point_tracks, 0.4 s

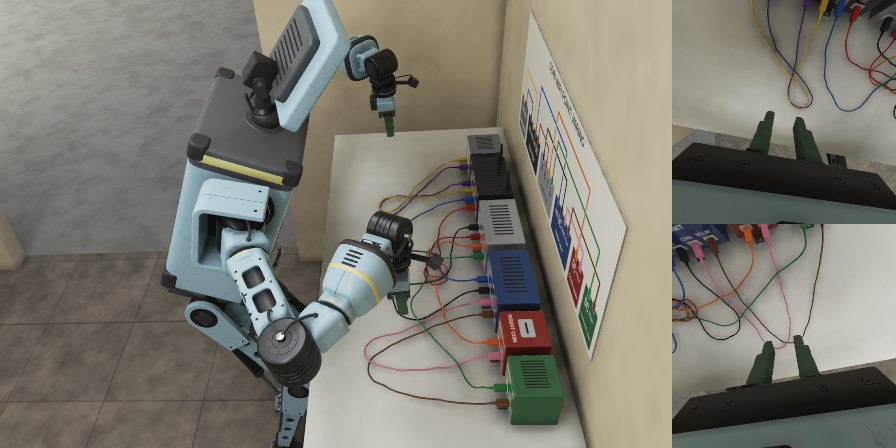R 145 171 1378, 19 75 63, -5 65 -76, 28. L 159 -279 1870, 17 75 64, -5 65 -76, 28. Base. Camera 2042, -9 -76 -65
0: (394.6, 262.4, 1.302)
1: (401.5, 293.8, 1.396)
2: (402.1, 310.2, 1.360)
10: (384.1, 92.1, 1.794)
11: (389.3, 132.6, 1.852)
12: (389.1, 123.8, 1.889)
base: (0.000, 0.000, 0.000)

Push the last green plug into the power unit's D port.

0: (386.6, 270.4, 1.265)
1: (392.1, 302.1, 1.360)
2: (392.5, 319.2, 1.324)
10: (384.2, 92.2, 1.794)
11: (389.4, 132.6, 1.853)
12: (389.1, 123.8, 1.889)
